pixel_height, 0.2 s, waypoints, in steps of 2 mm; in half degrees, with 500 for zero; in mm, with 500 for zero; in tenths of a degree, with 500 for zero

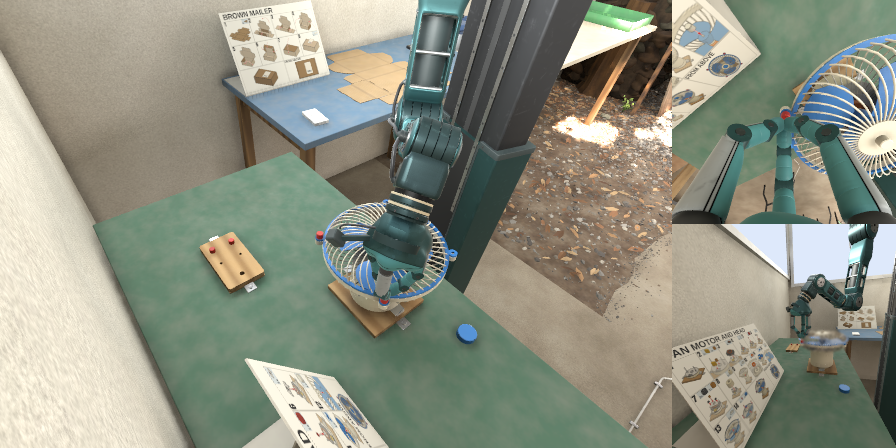R 108 492 365, 0 100 0, 45 0 89, 0, tips 0 -8 153, 7 4 153, -7 4 153. Base. Camera 1479, 3 69 72, 100 -5 0

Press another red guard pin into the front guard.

R387287494t500504498i495497497m505497497 B500500500
